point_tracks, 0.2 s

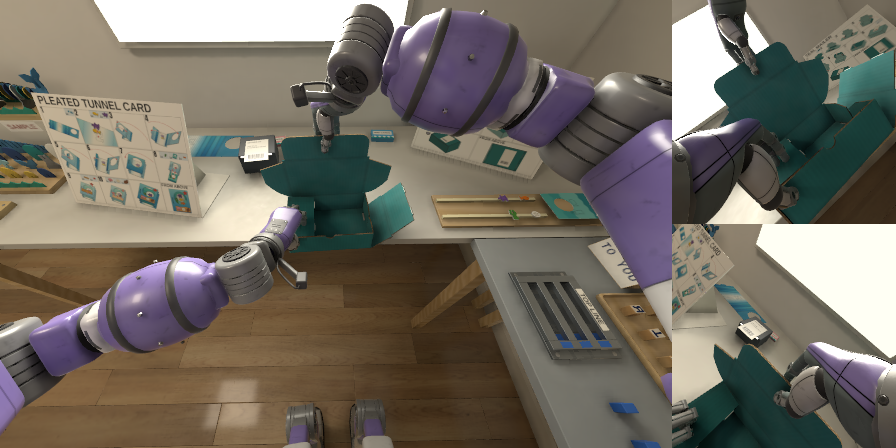R -21 -166 484, 0 59 81, -35 -76 55, 0, tips 19 45 122, 22 59 127, 3 54 124, -13 49 122. L -92 21 553, 7 22 97, -17 96 -21, 38, tips 15 -21 124, 21 -74 125, 3 -75 124, -13 -71 121. Base. Camera 1329, 0 -60 -80
0: (323.1, 85.9, 0.387)
1: (326.9, 148.7, 0.479)
2: (323.9, 143.5, 0.490)
3: (0.019, 0.045, 0.122)
4: (0.022, 0.059, 0.127)
5: (0.003, 0.054, 0.124)
6: (-0.013, 0.049, 0.122)
10: (283.5, 220.1, 0.436)
11: (295.3, 243.1, 0.547)
12: (300.2, 220.3, 0.559)
13: (0.015, -0.021, 0.124)
14: (0.021, -0.074, 0.125)
15: (0.003, -0.075, 0.124)
16: (-0.013, -0.071, 0.121)
base: (0.000, 0.000, 0.000)

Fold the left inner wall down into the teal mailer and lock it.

0: (322.5, 88.1, 0.391)
1: (326.3, 150.2, 0.482)
2: (323.4, 145.0, 0.493)
3: (0.024, 0.075, 0.104)
4: (0.020, 0.045, 0.121)
5: (0.004, 0.043, 0.119)
6: (-0.012, 0.046, 0.120)
10: (285.7, 222.5, 0.446)
11: (296.9, 245.9, 0.555)
12: (302.4, 224.1, 0.568)
13: (0.016, -0.022, 0.124)
15: (0.004, -0.073, 0.125)
16: (-0.012, -0.070, 0.122)
